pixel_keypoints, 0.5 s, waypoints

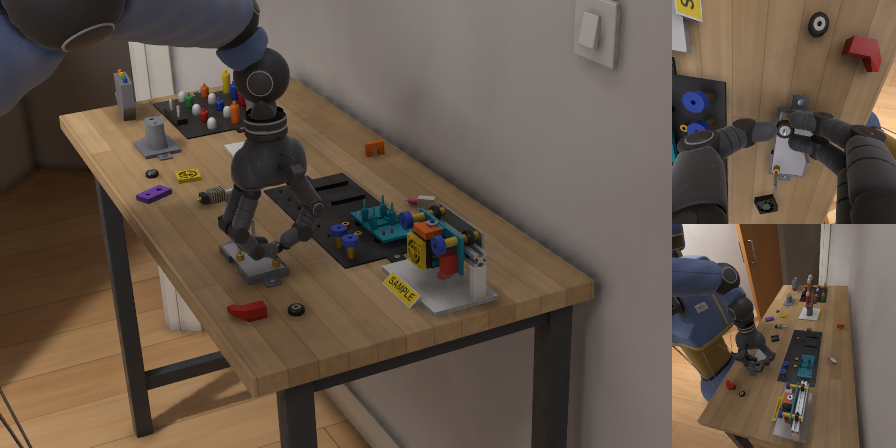R -87 37 1629, 5 90 42, -87 25 -43, 13, tips 0 -20 158, 15 15 160, -15 16 160. Base. Camera 759, -5 -90 -42

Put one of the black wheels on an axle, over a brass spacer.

R434438504447547502435553506t500502499i500498499m500498499 B500500500
